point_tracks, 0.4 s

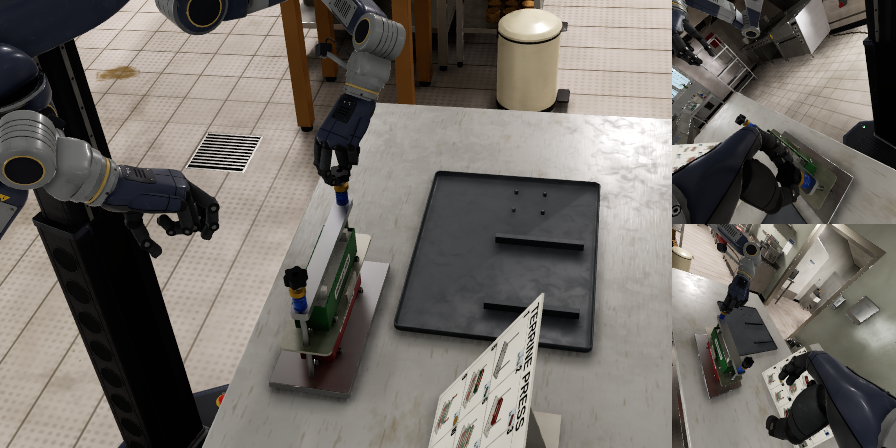R -203 17 1142, 22 74 64, 91 -40 15, 52, tips 15 14 124, 24 80 125, 6 81 125, -10 40 66, -21 39 59. L 5 -92 1525, 8 77 64, 62 -54 57, 28, tips 16 -24 125, 25 -66 126, 6 -67 126, -10 -43 56, -22 -42 50. Base. Camera 1151, -10 -76 -64
0: (144.9, 163.8, 1.065)
1: (151.8, 247.6, 1.136)
2: (203.6, 225.4, 1.147)
3: (0.015, 0.014, 0.124)
4: (0.024, 0.080, 0.125)
5: (0.006, 0.081, 0.125)
6: (-0.010, 0.040, 0.066)
7: (-0.021, 0.039, 0.059)
10: (332.1, 110.7, 1.449)
11: (346.4, 162.8, 1.539)
12: (329.1, 176.8, 1.511)
13: (0.016, -0.024, 0.125)
14: (0.025, -0.066, 0.126)
15: (0.006, -0.067, 0.126)
16: (-0.010, -0.043, 0.056)
17: (-0.022, -0.042, 0.050)
base: (0.000, 0.000, 0.000)

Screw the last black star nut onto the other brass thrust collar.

0: (194.8, 202.1, 1.140)
1: (196.1, 282.5, 1.204)
2: (240.5, 254.3, 1.232)
3: (0.015, 0.012, 0.124)
4: (0.024, 0.081, 0.125)
7: (-0.021, 0.039, 0.060)
10: (334.1, 110.8, 1.449)
11: (349.2, 168.9, 1.525)
12: (330.3, 171.1, 1.524)
13: (0.014, -0.040, 0.121)
14: (0.023, -0.054, 0.123)
15: (0.006, -0.059, 0.122)
16: (-0.010, -0.042, 0.056)
